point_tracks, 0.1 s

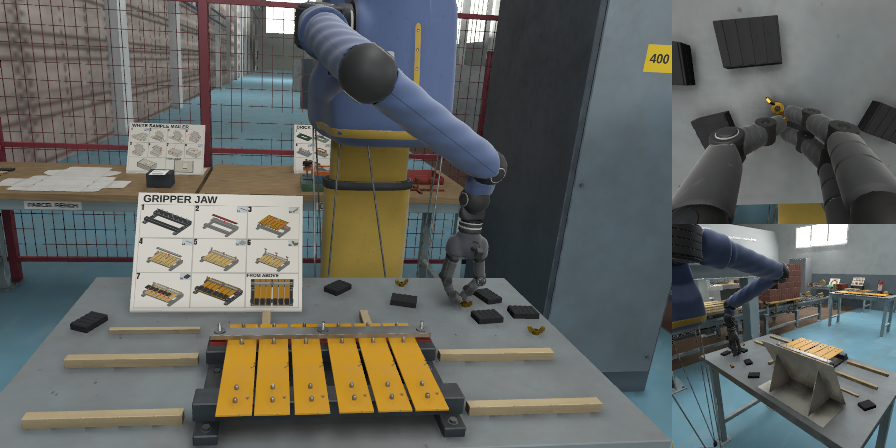R 335 191 1403, -8 97 24, -99 -6 -10, 0, tips 0 -8 175, 15 9 178, -15 6 176. Base. Camera 607, 5 -95 -30
0: (465.4, 251.3, 1.374)
1: (462.6, 293.8, 1.404)
2: (455.4, 293.5, 1.402)
3: (0.000, -0.008, 0.175)
4: (0.015, 0.009, 0.178)
5: (-0.015, 0.006, 0.176)
base: (0.000, 0.000, 0.000)

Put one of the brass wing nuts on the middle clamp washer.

0: (465.1, 251.5, 1.375)
1: (462.3, 294.1, 1.404)
2: (455.1, 293.7, 1.402)
3: (0.000, -0.003, 0.173)
4: (0.015, 0.005, 0.176)
5: (-0.015, 0.004, 0.176)
